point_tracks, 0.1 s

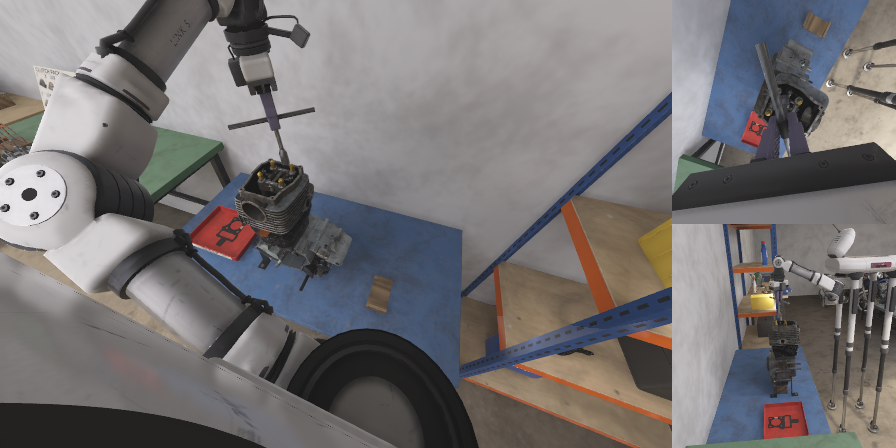R -131 -215 470, 8 63 78, 28 73 -62, 13. Base. Head 21 50. Camera 794, 0 -64 -77
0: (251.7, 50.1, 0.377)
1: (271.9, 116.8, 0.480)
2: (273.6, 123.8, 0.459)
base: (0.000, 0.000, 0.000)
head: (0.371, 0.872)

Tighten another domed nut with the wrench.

0: (252.5, 48.0, 0.391)
1: (276.3, 115.1, 0.487)
2: (273.5, 119.4, 0.474)
head: (0.373, 0.871)
